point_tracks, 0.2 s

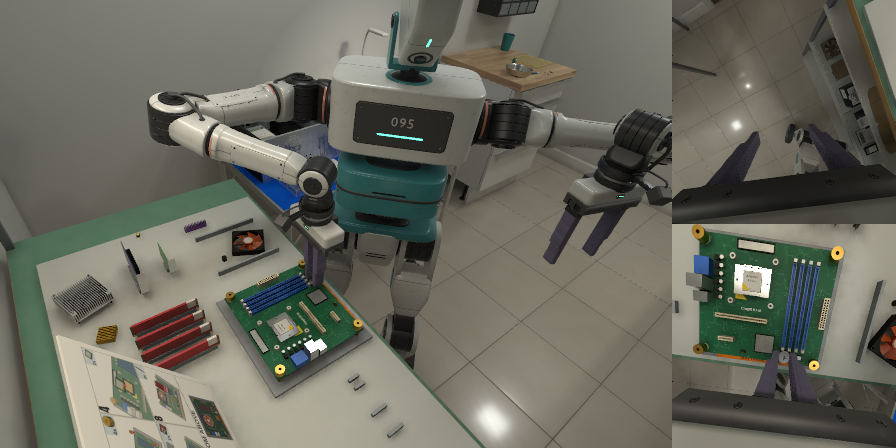R -48 116 880, -6 78 62, -59 -53 61, 18. L 470 56 789, -7 78 62, -95 14 -28, 90. Base. Camera 703, 7 -78 -63
0: (314.8, 233.9, 0.806)
1: (318.1, 280.3, 0.869)
2: (308.5, 269.8, 0.892)
10: (599.2, 202.2, 0.714)
11: (548.2, 255.4, 0.774)
12: (591.1, 246.6, 0.804)
base: (0.000, 0.000, 0.000)

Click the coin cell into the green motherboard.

0: (315.1, 234.2, 0.810)
1: (315.6, 278.3, 0.877)
2: (310.6, 272.9, 0.889)
